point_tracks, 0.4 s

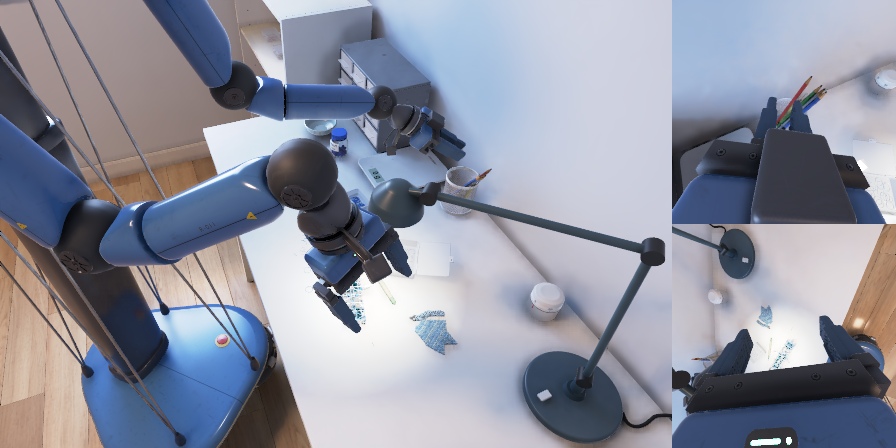R 54 95 637, 40 66 64, -68 68 -27, 94. L 289 -175 1111, 85 43 30, -17 78 -60, 22. Camera 1591, 0 -70 -71
0: (340.0, 235.9, 0.560)
1: (402.1, 263.2, 0.652)
2: (346.5, 323.6, 0.621)
10: (416.4, 124.4, 1.075)
11: (456.8, 155.3, 1.099)
12: (457.1, 143.1, 1.124)

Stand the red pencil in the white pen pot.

0: (339.7, 235.9, 0.560)
1: (401.8, 263.2, 0.652)
2: (346.3, 323.6, 0.621)
10: (399.2, 107.9, 1.050)
11: (440.9, 144.3, 1.064)
12: (442.1, 123.4, 1.108)
